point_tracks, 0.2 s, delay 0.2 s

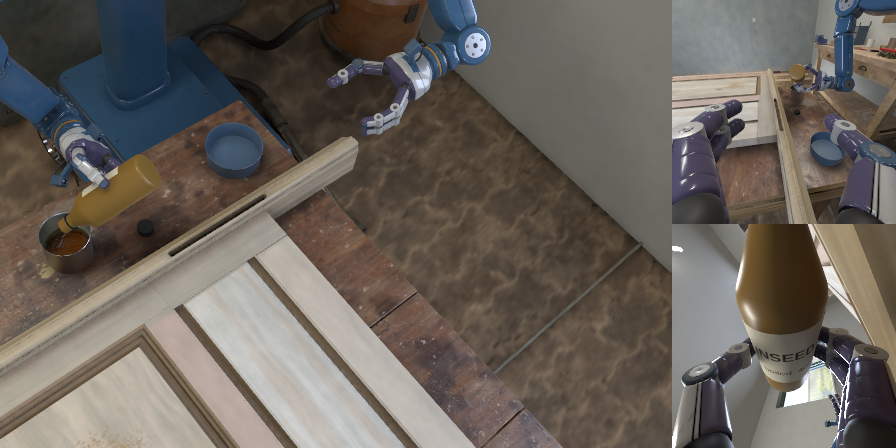R -360 -59 1315, 64 59 -49, 43 26 87, 55, tips 0 -35 145, 12 36 146, -12 37 146. L 29 -208 1369, -86 47 -22, -51 -75 42, 90, tips 0 54 145, 12 -53 147, -12 -53 147. Camera 1315, 15 -50 -85
0: (80.8, 147.1, 1.374)
1: (100.5, 180.1, 1.283)
2: (130.6, 193.7, 1.348)
3: (0.000, -0.035, 0.145)
4: (0.012, 0.036, 0.146)
5: (-0.012, 0.037, 0.146)
10: (410.4, 71.7, 1.395)
11: (335.1, 79.8, 1.392)
12: (368.9, 123.9, 1.345)
13: (0.000, 0.054, 0.145)
14: (0.012, -0.053, 0.147)
15: (-0.012, -0.053, 0.147)

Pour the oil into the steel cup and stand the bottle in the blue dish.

0: (72.7, 145.6, 1.363)
1: (88.7, 180.3, 1.273)
2: (118.4, 188.0, 1.321)
3: (0.000, 0.002, 0.130)
4: (0.012, 0.004, 0.137)
5: (-0.012, 0.005, 0.138)
10: (410.5, 71.7, 1.395)
11: (335.2, 79.9, 1.392)
12: (369.0, 124.1, 1.345)
